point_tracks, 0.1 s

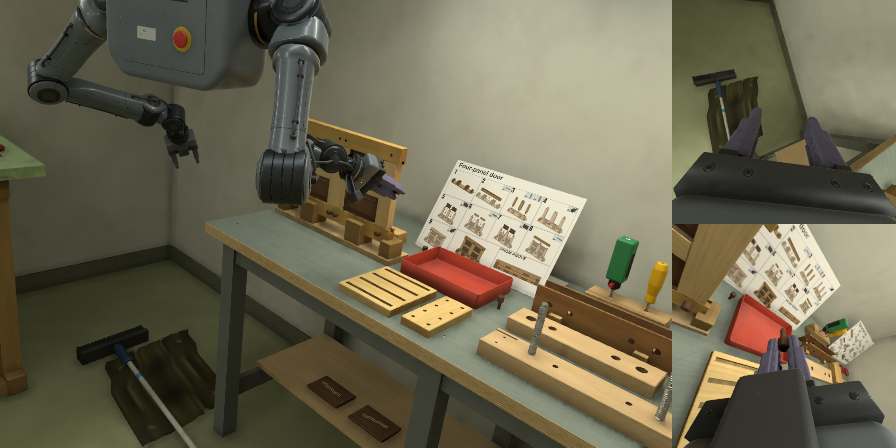R 147 -84 1453, 79 36 50, 61 -61 -51, 14. L -502 -212 1928, -3 53 85, 94 -28 21, 58. Base. Camera 1452, 12 -93 -34
0: (356.8, 170.2, 1.393)
1: (388.8, 194.0, 1.462)
2: (397.7, 185.3, 1.444)
10: (178.4, 136.3, 1.826)
11: (196.9, 156.9, 1.936)
12: (174.0, 162.7, 1.920)
base: (0.000, 0.000, 0.000)

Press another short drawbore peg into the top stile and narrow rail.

0: (349.4, 162.2, 1.412)
1: (382.7, 179.1, 1.486)
2: (387.8, 174.4, 1.474)
10: (178.3, 136.2, 1.826)
11: (196.9, 156.8, 1.936)
12: (173.9, 162.6, 1.920)
